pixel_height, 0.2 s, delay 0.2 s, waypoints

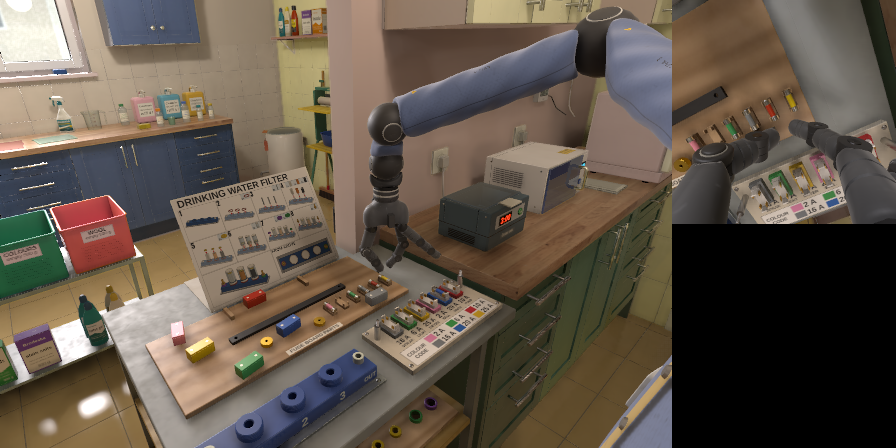R 108 515 887, 1 100 -1, 98 -1 18, 66, tips 0 -17 177, 15 15 178, -15 129 153. Base. Camera 596, -1 41 91, 100 4 0

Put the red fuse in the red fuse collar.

R375266066501501501501t500500500i500500500m500500500 B500500500
